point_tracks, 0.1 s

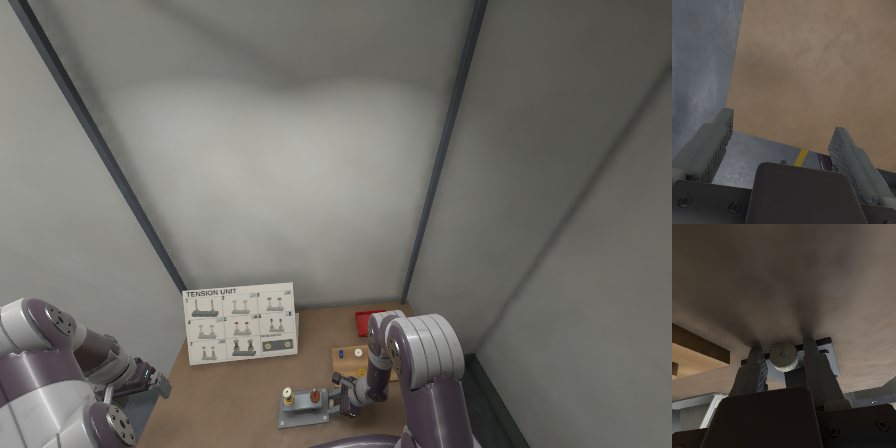R -10 618 771, -60 64 49, -11 54 -83, 37. L -516 466 605, 0 83 56, 97 -13 19, 94. Base. Camera 962, 0 -83 -56
0: (354.3, 393.4, 0.712)
1: (333.0, 392.8, 0.795)
2: (331.1, 412.9, 0.747)
10: (120.2, 375.4, 0.538)
11: (167.5, 389.8, 0.616)
12: (119.6, 401.2, 0.594)
base: (0.000, 0.000, 0.000)

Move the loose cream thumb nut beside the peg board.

0: (354.4, 393.4, 0.711)
1: (332.8, 395.9, 0.787)
2: (331.5, 409.6, 0.754)
10: (120.3, 375.3, 0.538)
11: (167.6, 389.7, 0.616)
12: (119.8, 401.1, 0.595)
